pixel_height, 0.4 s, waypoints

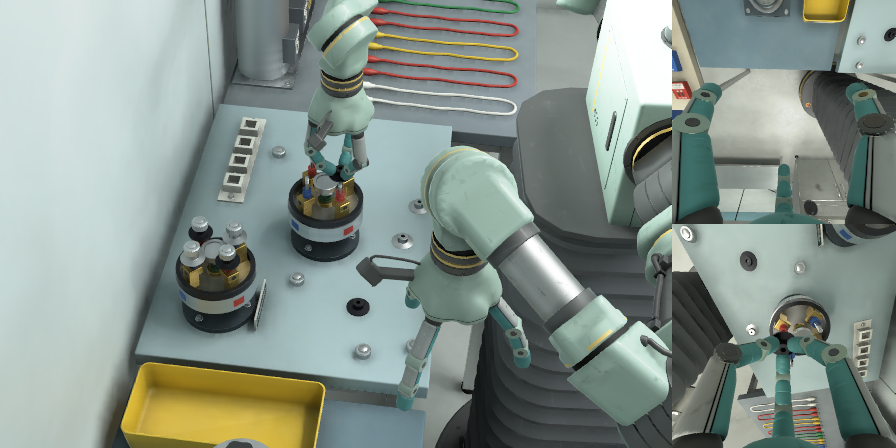R 24 1084 1231, 0 100 0, -61 0 79, 12, tips 0 -15 146, 11 7 146, -12 6 146. L 137 937 760, 0 100 0, -40 0 92, 142, tips 0 82 147, 71 -41 147, -71 -41 147. Base. Camera 1266, 1 70 71, 100 -2 0

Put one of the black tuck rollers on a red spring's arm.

R339169172500500500488t500508496i490494495m510495494 L446349329500500500500 B500500500
